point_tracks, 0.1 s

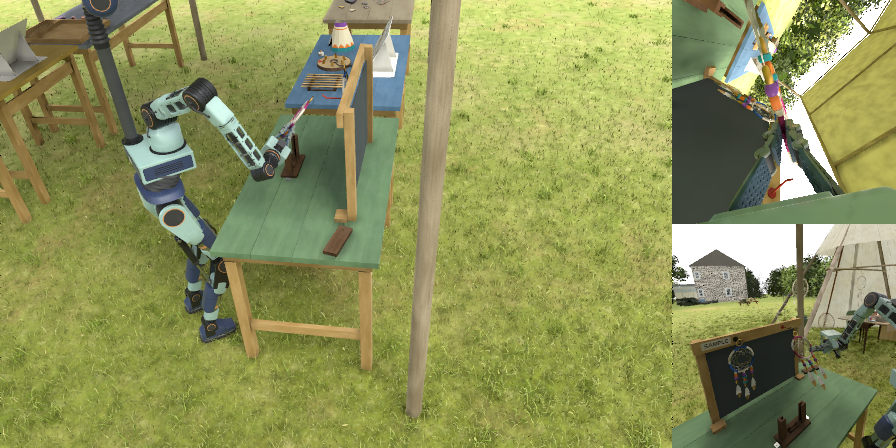R -189 -390 2131, 30 -70 65, -78 -57 -25, 8. Base. Camera 1360, -5 -78 -62
0: (277.7, 145.0, 2.054)
1: (291.4, 129.3, 2.135)
2: (285.8, 125.0, 2.128)
base: (0.000, 0.000, 0.000)

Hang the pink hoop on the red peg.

0: (280.8, 146.2, 2.046)
1: (293.4, 129.2, 2.124)
2: (289.1, 126.7, 2.121)
